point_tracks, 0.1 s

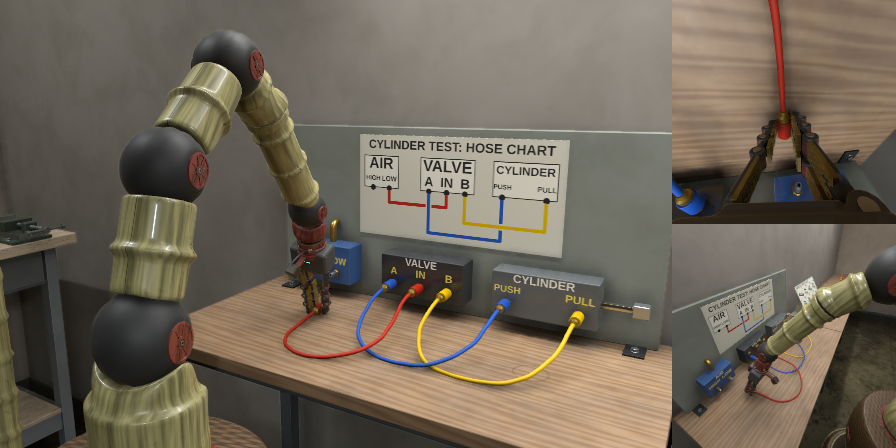R -42 193 1436, 7 81 58, -88 -22 41, 21. Base. Camera 513, -1 -98 -21
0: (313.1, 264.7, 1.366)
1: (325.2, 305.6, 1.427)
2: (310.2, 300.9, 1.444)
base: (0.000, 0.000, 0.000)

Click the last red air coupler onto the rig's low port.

0: (312.9, 261.4, 1.364)
1: (323.4, 302.1, 1.427)
2: (311.5, 298.4, 1.440)
